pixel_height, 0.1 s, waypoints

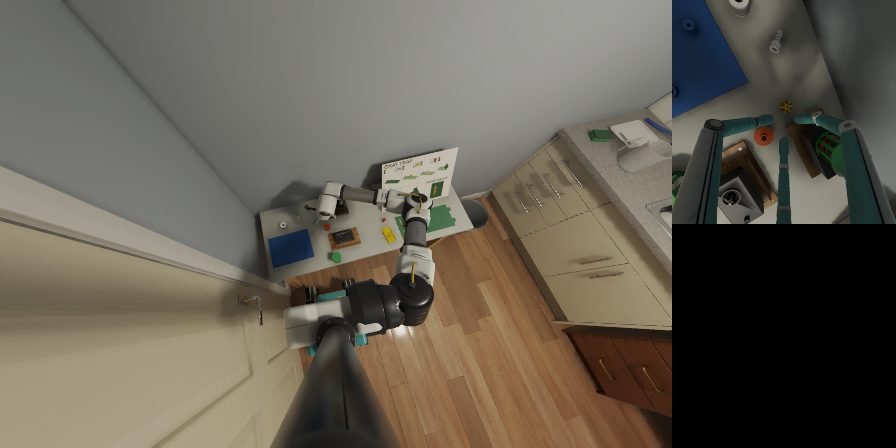R -81 1131 478, -13 96 24, 64 -10 76, 37, tips 0 -25 200, 22 13 200, -21 12 199. Camera 1211, 0 93 36, 100 0 0

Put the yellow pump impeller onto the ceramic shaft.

R317214063480494488501t500500500i500500500m500500500
